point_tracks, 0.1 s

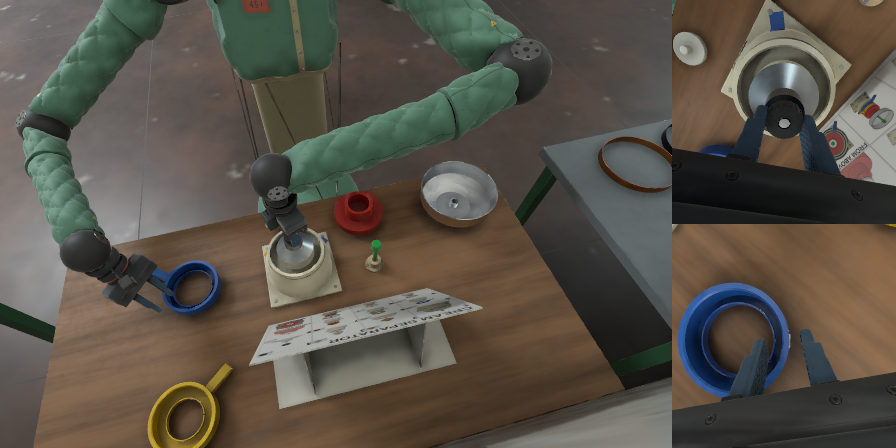R -427 186 879, 45 62 64, -39 78 -49, 35. L -106 26 841, 5 54 84, 56 68 -47, 35. Camera 895, -4 -54 -84
0: (120.4, 272.8, 0.803)
1: (167.9, 289.3, 0.893)
2: (154.0, 309.0, 0.866)
10: (281.0, 204.0, 0.741)
11: (295.8, 242.3, 0.828)
12: (284.1, 226.1, 0.854)

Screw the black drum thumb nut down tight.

0: (120.5, 272.9, 0.803)
1: (168.1, 289.4, 0.893)
2: (154.1, 309.0, 0.866)
10: (281.0, 203.8, 0.740)
11: (297.5, 244.4, 0.824)
12: (282.6, 223.7, 0.857)
